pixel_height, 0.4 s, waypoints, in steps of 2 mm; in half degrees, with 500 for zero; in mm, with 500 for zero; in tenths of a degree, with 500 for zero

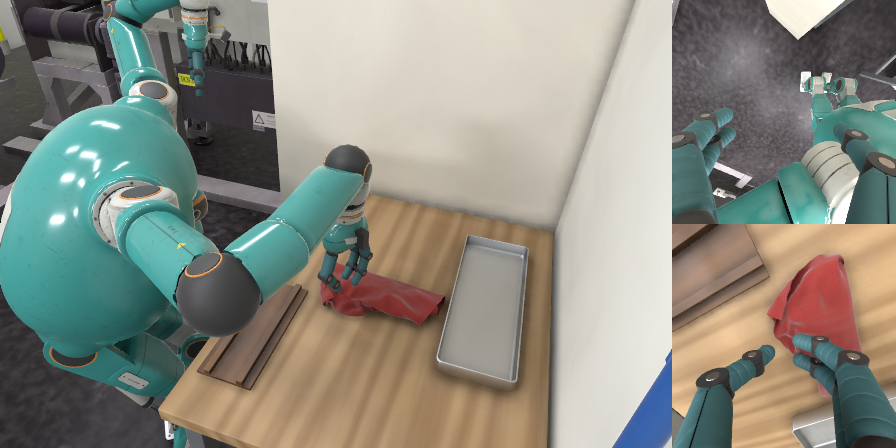R 20 627 663, 0 100 0, 69 0 72, 18, tips 0 -18 145, 12 17 147, -12 17 146. L -344 482 1230, -9 99 -3, 25 -1 -97, 106, tips 0 62 145, 12 -61 146, -12 -61 146. Base. Camera 1583, 1 60 80, 100 -1 0

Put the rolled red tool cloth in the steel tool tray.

R345277479500521500521t500486500i500514500m500515500 L197082551500500500501t500501500i500501500m500500500 B500500500
